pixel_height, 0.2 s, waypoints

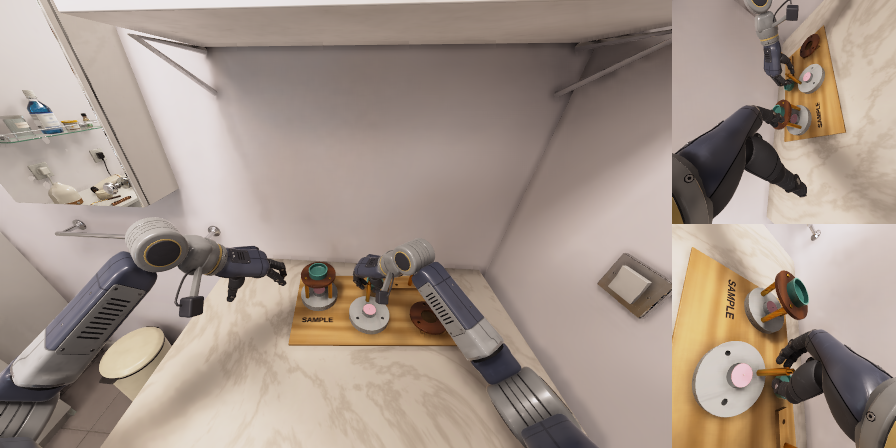R 100 518 474, 17 96 24, -83 1 56, 23, tips 15 28 124, 24 66 126, 6 65 125, -10 41 65, -21 39 59. L -183 404 366, -10 96 27, -90 3 -44, 96, tips 15 12 123, 23 -106 124, 6 -106 125, -10 -40 66, -21 -39 60. Base. Camera 610, 0 53 85, 100 0 0

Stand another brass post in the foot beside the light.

R368285096500500500501t500500500i500501500m500500500r500499501l500500500 L256287206t500500500i500500500m500500500r500500500l500500500
